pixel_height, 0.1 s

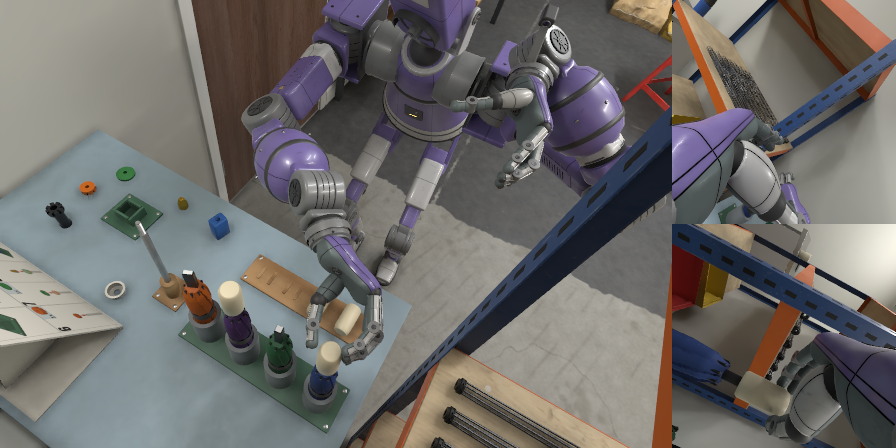R 48 535 171, -36 15 -92, 93 -3 -37, 34, tips 15 23 124, 21 71 125, 5 73 125, -12 68 122. L 235 379 410, -89 9 -46, -46 -9 88, 96, tips 15 12 123, 21 -106 124, 4 -106 125, -13 -107 122. Camera 801, 8 83 56, 100 -10 0

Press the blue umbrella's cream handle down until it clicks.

R328337297518500494506t500496500i500503500m500502500r500507500
